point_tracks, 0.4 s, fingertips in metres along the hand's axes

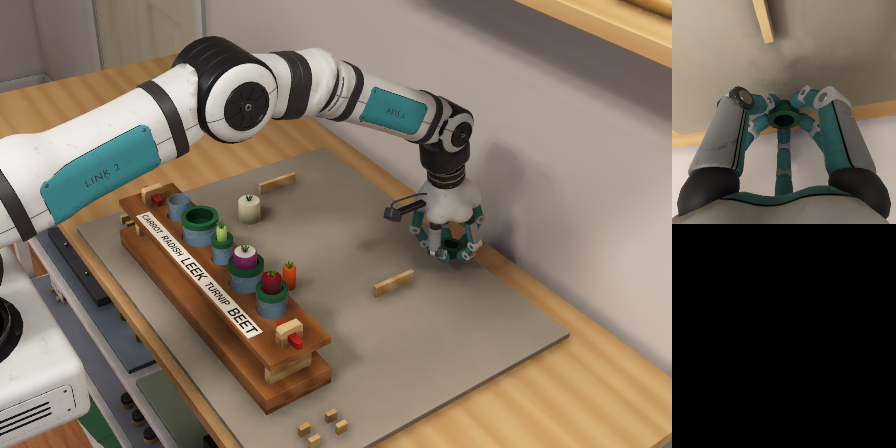R 192 37 1385, 13 73 67, 50 -63 60, 33, tips 0 -23 147, 24 -8 146, 15 20 146, -15 21 147, -24 -8 146. Base. Camera 1729, 4 -82 -58
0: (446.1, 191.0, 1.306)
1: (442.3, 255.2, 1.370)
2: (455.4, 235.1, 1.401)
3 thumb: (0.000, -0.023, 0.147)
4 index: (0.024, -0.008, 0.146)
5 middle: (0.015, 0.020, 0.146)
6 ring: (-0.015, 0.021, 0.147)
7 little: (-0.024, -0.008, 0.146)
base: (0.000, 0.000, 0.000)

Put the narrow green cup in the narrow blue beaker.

0: (383.3, 171.1, 1.289)
1: (383.7, 234.7, 1.356)
2: (396.5, 222.4, 1.376)
3 thumb: (0.000, -0.013, 0.143)
4 index: (0.012, -0.004, 0.141)
5 middle: (0.006, 0.008, 0.140)
6 ring: (-0.007, 0.010, 0.141)
7 little: (-0.013, -0.004, 0.141)
